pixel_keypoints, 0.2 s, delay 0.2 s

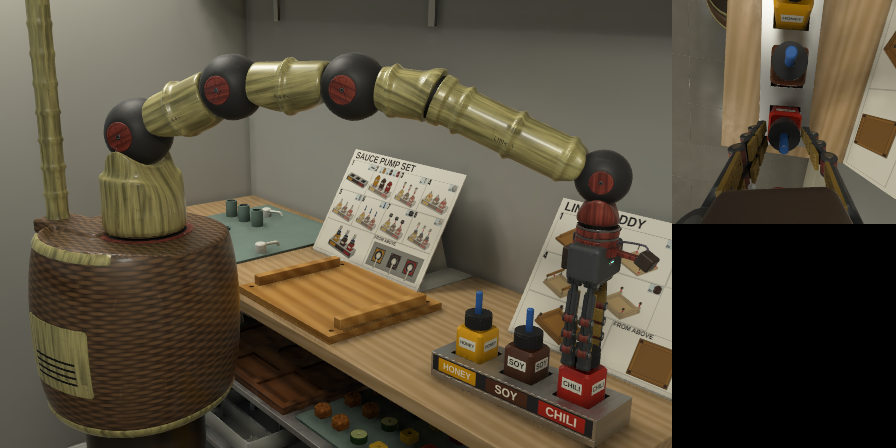R 396 197 1235, 0 96 28, 66 -20 72, 55. Base. Camera 664, 0 -96 -28

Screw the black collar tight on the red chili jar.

R754577500737693503756674497 B500500500
